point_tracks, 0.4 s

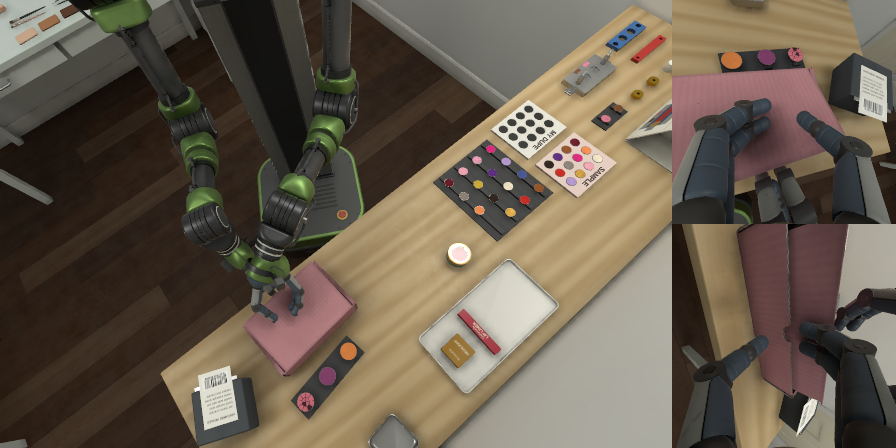R -155 153 886, 64 71 31, 38 6 -92, 33, tips 0 -26 146, 12 25 147, -12 24 146. L -119 197 810, 22 89 41, -90 35 -28, 28, tips 0 23 145, 12 -22 146, -12 -22 147. Base. Camera 941, -10 -39 -92
0: (236.9, 252.1, 0.849)
1: (269.9, 282.9, 0.911)
2: (274.5, 287.8, 0.862)
3: (0.000, -0.026, 0.146)
4: (0.012, 0.025, 0.147)
5: (-0.012, 0.024, 0.146)
10: (266.3, 265.9, 0.761)
11: (271.9, 315.1, 0.803)
12: (291.9, 306.3, 0.816)
13: (0.000, 0.023, 0.145)
14: (0.012, -0.022, 0.146)
15: (-0.012, -0.022, 0.147)
base: (0.000, 0.000, 0.000)

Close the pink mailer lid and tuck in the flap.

0: (224.5, 244.4, 0.845)
1: (257.8, 276.7, 0.906)
2: (261.6, 281.5, 0.854)
3: (0.000, -0.026, 0.145)
5: (-0.012, 0.028, 0.147)
10: (267.5, 266.9, 0.791)
11: (272.8, 314.1, 0.834)
12: (292.1, 305.5, 0.847)
13: (0.000, 0.022, 0.145)
15: (-0.012, -0.022, 0.146)
